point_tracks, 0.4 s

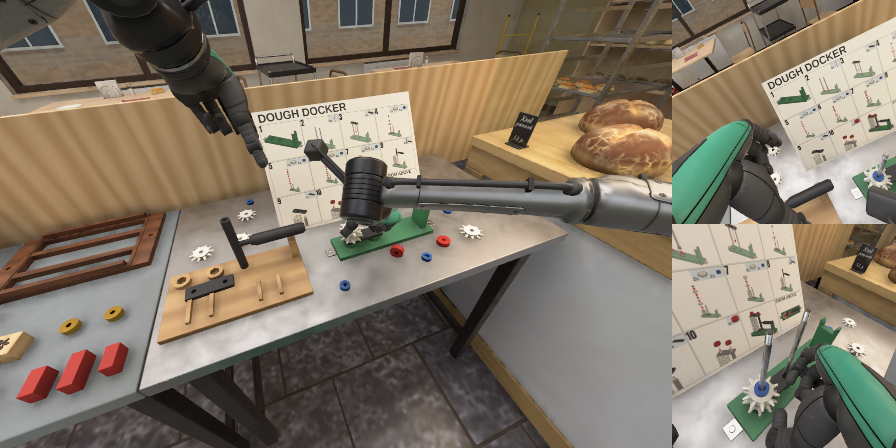R 45 4 501, -26 52 81, 70 -48 53, 18, tips 17 24 107, 17 70 108, 7 44 74, -10 40 66, -22 39 60. L -122 -122 368, 29 67 68, 34 59 -73, 68, tips 16 11 123, 15 -101 125, 6 -43 74, -10 -40 66, -21 -39 59. Base. Head 10 24. Camera 418, -5 -77 -64
0: (380.6, 187.5, 0.403)
1: (350.6, 229.2, 0.491)
2: (362.5, 220.4, 0.511)
3: (0.017, 0.024, 0.107)
4: (0.017, 0.070, 0.108)
5: (0.007, 0.044, 0.074)
6: (-0.010, 0.040, 0.066)
7: (-0.022, 0.039, 0.060)
10: (202.8, 52.2, 0.287)
11: (258.0, 154.0, 0.336)
12: (252.3, 133.9, 0.401)
13: (0.016, 0.011, 0.123)
14: (0.015, -0.101, 0.125)
15: (0.006, -0.043, 0.074)
16: (-0.010, -0.040, 0.066)
17: (-0.021, -0.039, 0.059)
base: (0.000, 0.000, 0.000)
head: (0.174, 0.418)

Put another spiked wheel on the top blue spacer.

0: (388.2, 188.1, 0.393)
1: (356.7, 231.1, 0.480)
2: (368.6, 222.1, 0.500)
4: (0.017, 0.069, 0.108)
7: (-0.021, 0.039, 0.059)
10: (201.8, 63.5, 0.303)
11: (255.3, 158.0, 0.354)
12: (250.9, 139.2, 0.414)
13: (0.015, 0.005, 0.124)
14: (0.015, -0.095, 0.125)
16: (-0.010, -0.040, 0.065)
head: (0.172, 0.419)
